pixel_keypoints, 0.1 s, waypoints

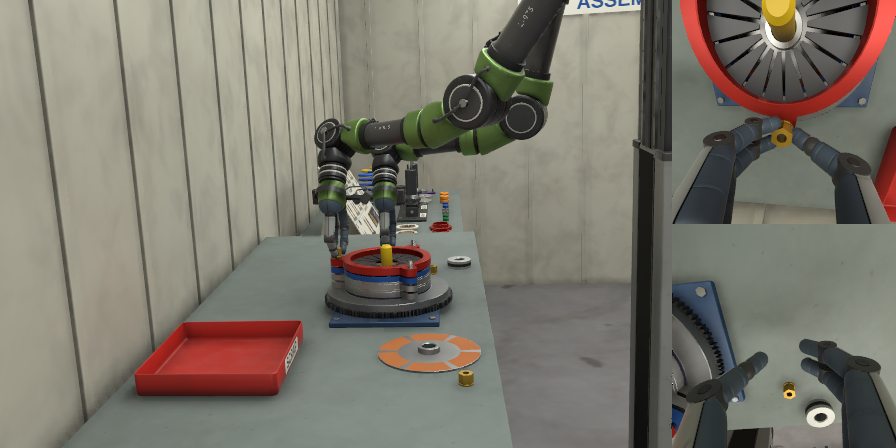R 125 48 1903, 6 98 20, 13 -21 97, 34, tips 0 -26 146, 12 25 146, -12 26 146. L 0 54 1670, 7 96 29, -23 29 -93, 10, tips 0 14 143, 12 -12 145, -12 -14 146. Base. Camera 519, -6 -98 -20

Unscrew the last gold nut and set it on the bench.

R548456500549533498550524502t500500500i500501500m500500500 L498455501502537503498534497t500471482i500521490m500524488 B500500500
